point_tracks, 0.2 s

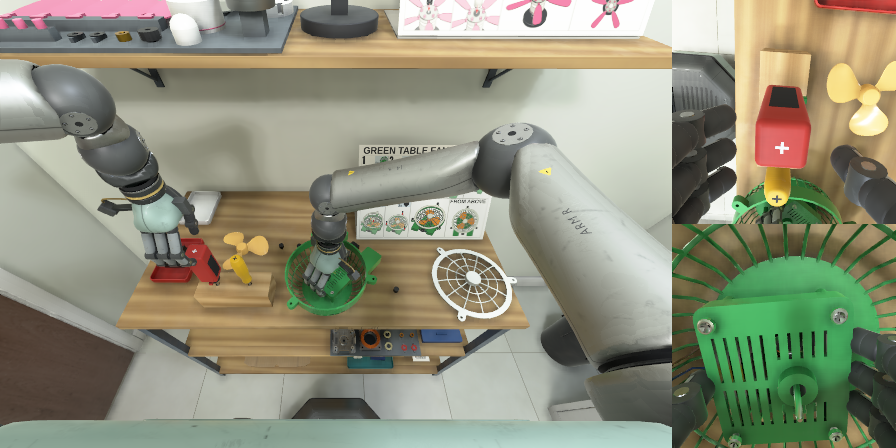R -20 142 722, -2 63 78, -67 56 -48, 83, tips 0 -54 145, 23 47 146, 0 47 146, -23 47 146. L -316 42 548, -1 64 77, 0 -77 64, 61, tips 0 40 145, 23 -39 146, 0 -39 146, -23 -39 146. Base. Head 0 50. Camera 701, 0 -64 -77
0: (328.1, 250.5, 0.629)
1: (340.3, 262.4, 0.746)
2: (314.8, 286.8, 0.697)
3: (0.000, -0.054, 0.145)
4: (0.023, 0.047, 0.146)
5: (0.000, 0.047, 0.146)
6: (-0.023, 0.047, 0.146)
10: (155.7, 203.0, 0.455)
11: (192.3, 227.8, 0.574)
12: (178.1, 259.2, 0.522)
13: (0.000, 0.040, 0.145)
14: (0.023, -0.039, 0.146)
15: (0.000, -0.039, 0.146)
16: (-0.023, -0.039, 0.146)
base: (0.000, 0.000, 0.000)
head: (0.001, 0.874)

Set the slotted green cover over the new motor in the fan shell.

0: (328.1, 250.7, 0.629)
1: (340.1, 262.8, 0.747)
2: (315.1, 286.8, 0.698)
4: (0.023, 0.048, 0.147)
5: (0.000, 0.048, 0.147)
6: (-0.023, 0.048, 0.147)
10: (155.7, 203.1, 0.455)
11: (192.3, 227.8, 0.574)
12: (178.0, 259.4, 0.521)
14: (0.023, -0.040, 0.146)
